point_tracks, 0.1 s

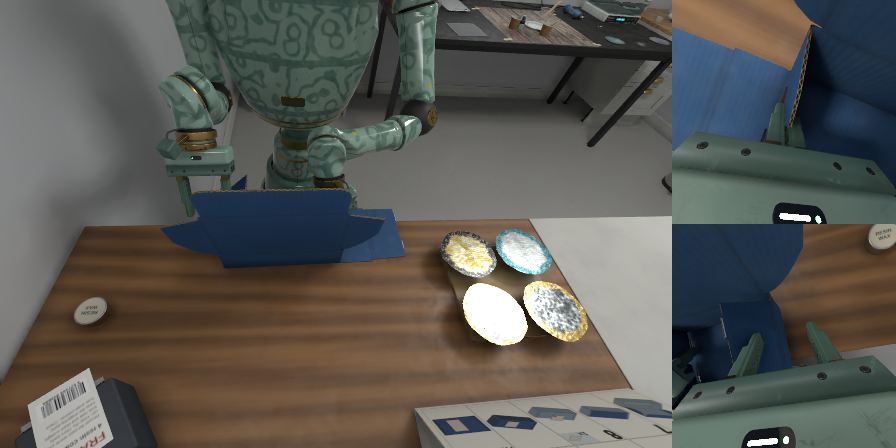R -252 -29 597, -1 92 40, -99 4 -11, 61. L -7 33 708, 6 89 45, -96 17 -20, 2. Base. Camera 1395, 8 -61 -79
0: (197.9, 147.0, 0.549)
1: (229.6, 207.6, 0.601)
2: (187.1, 208.9, 0.592)
10: (328.5, 189.0, 0.654)
11: (327.6, 237.6, 0.706)
12: (336.6, 235.9, 0.710)
base: (0.000, 0.000, 0.000)

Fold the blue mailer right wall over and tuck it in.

0: (198.6, 148.3, 0.549)
1: (230.2, 208.8, 0.601)
2: (187.6, 210.0, 0.593)
10: (328.8, 191.8, 0.662)
11: (327.7, 239.4, 0.715)
12: (335.7, 238.0, 0.719)
